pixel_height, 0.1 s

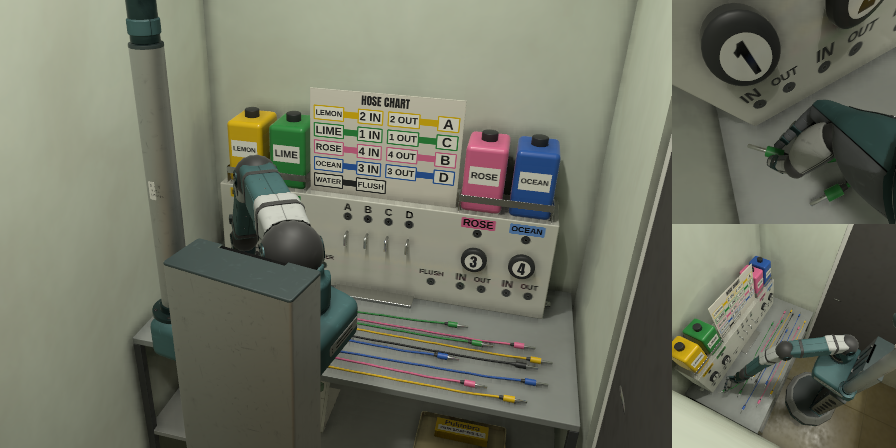R -316 1005 1704, -73 58 36, 68 56 47, 6, tips 16 27 124, 17 53 125, 6 45 62. Base. Camera 1072, 0 45 89, 100 -1 0

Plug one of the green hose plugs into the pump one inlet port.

R229263069494516510494t503513497i502489496m500500500 B500500500
